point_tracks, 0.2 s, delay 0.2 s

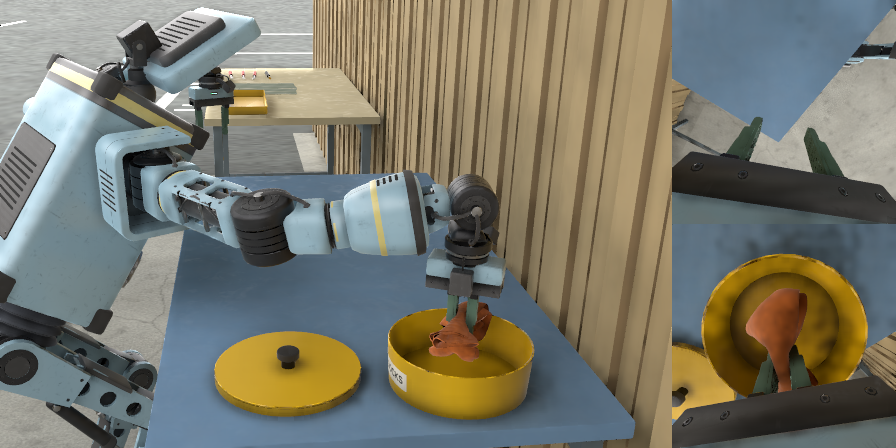R 192 164 1176, -3 94 33, 94 13 -30, 15. L -335 -253 2075, -2 94 34, -87 16 -47, 59. Base. Camera 642, 1 -94 -34
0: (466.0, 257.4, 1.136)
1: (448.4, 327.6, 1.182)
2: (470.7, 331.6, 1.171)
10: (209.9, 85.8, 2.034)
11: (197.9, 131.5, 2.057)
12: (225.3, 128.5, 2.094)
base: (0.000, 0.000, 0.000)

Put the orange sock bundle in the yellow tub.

0: (463.3, 291.7, 1.152)
1: (448.9, 359.9, 1.197)
2: (466.2, 363.1, 1.189)
10: (209.9, 85.8, 2.034)
11: (197.9, 131.5, 2.057)
12: (225.2, 128.5, 2.094)
